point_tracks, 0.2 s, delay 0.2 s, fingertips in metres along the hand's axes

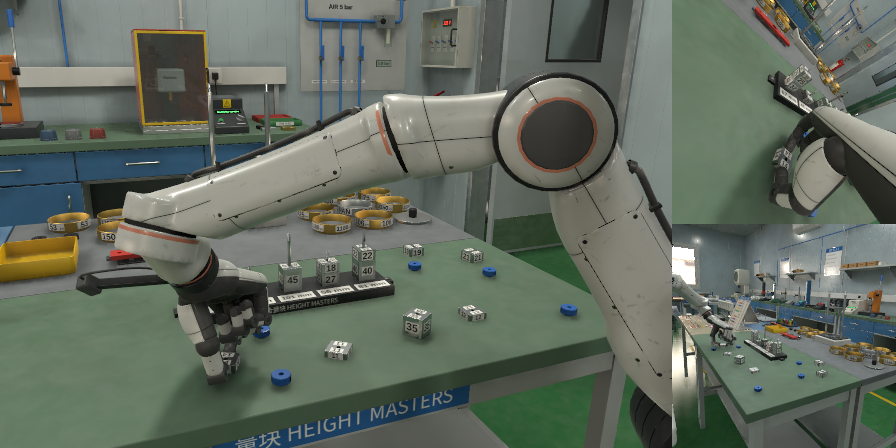R -155 211 820, 21 94 27, 4 -28 96, 15, tips 24 42 154, 25 94 155, 9 63 90, -14 59 80, -31 59 73. Base. Camera 1219, 1 -96 -29
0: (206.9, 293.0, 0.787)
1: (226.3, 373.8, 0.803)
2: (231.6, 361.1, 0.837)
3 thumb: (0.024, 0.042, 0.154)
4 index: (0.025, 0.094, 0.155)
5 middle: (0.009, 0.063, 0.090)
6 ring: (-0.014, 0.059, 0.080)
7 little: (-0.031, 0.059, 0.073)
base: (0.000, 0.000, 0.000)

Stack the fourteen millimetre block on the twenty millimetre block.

0: (207.7, 281.6, 0.791)
1: (228.5, 359.6, 0.814)
2: (231.5, 352.4, 0.834)
3 thumb: (0.024, 0.044, 0.153)
4 index: (0.025, 0.092, 0.155)
5 middle: (0.009, 0.064, 0.090)
6 ring: (-0.015, 0.061, 0.080)
7 little: (-0.031, 0.060, 0.072)
